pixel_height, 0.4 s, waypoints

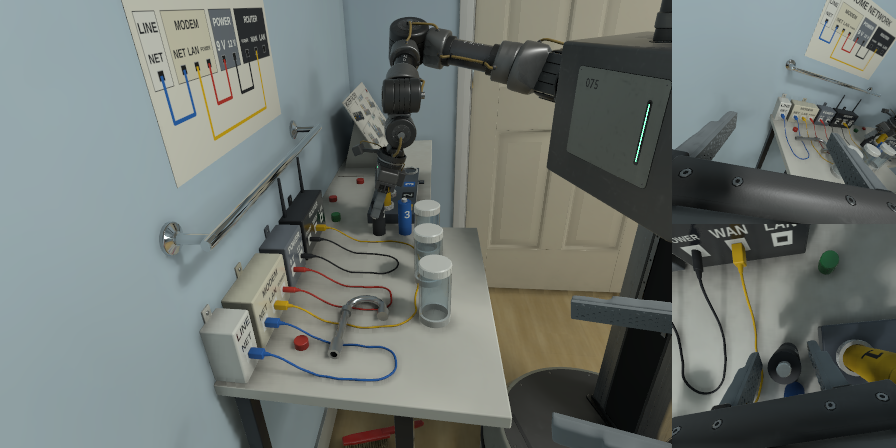R 57 452 963, -33 94 3, 9 0 100, 56. L 162 254 230, -84 14 53, 51 -12 85, 110. Camera 528, -5 45 89, 99 10 0

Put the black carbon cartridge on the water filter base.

R375214055500500500500 L580361274
